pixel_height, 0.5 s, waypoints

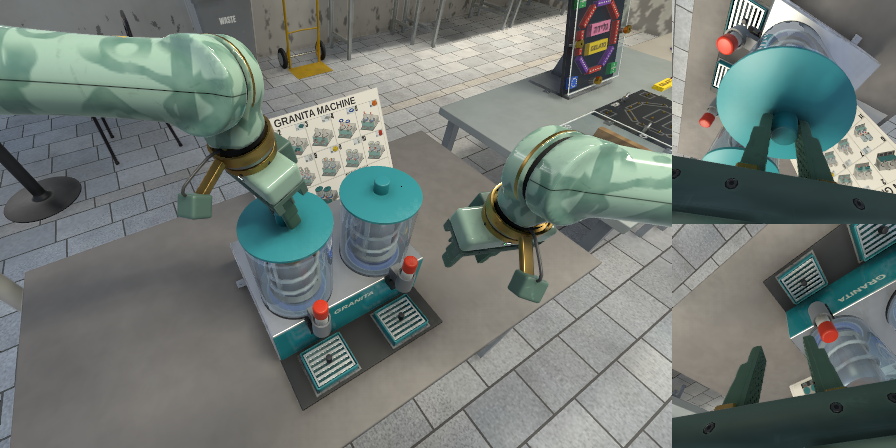R 195 389 277, -4 97 25, -99 -1 -16, 41. L -74 329 310, 17 97 18, -71 0 71, 25. Base. Head 0 49. Camera 656, 0 75 66, 100 0 0

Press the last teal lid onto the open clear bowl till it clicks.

R464255266 L284218312499500501475 B500500500 E500500
